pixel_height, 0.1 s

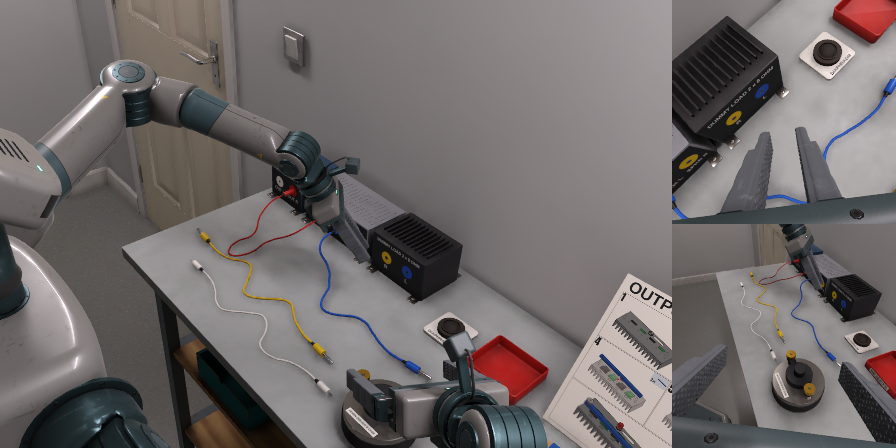R 113 683 613, -26 53 80, 96 10 24, 128. L 83 839 1087, 52 86 1, 2 0 -100, 27. Base. Camera 974, 2 58 81, 100 -3 0

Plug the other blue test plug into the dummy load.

R402374290 L372269127499525499500
